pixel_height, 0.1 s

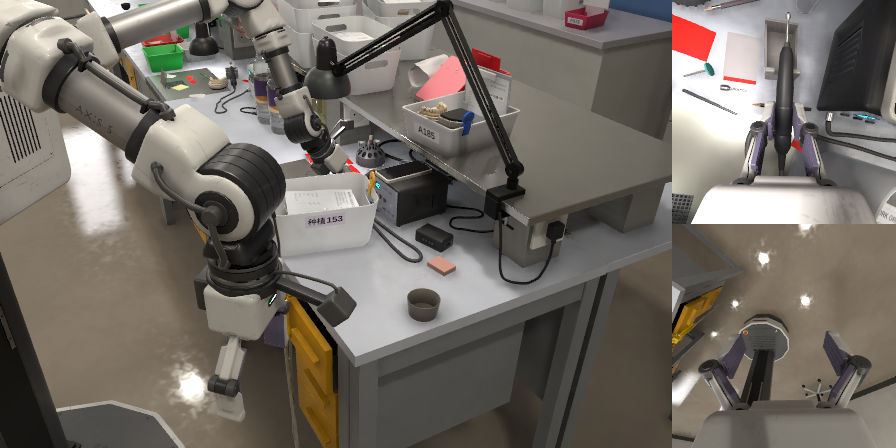R -88 462 456, 0 100 0, -32 0 -95, 96. L 34 695 1331, 52 82 25, 63 -18 -75, 21. Camera 738, -1 52 85, 100 1 0

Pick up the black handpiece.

R254377276500500500500 L351177060507488507479
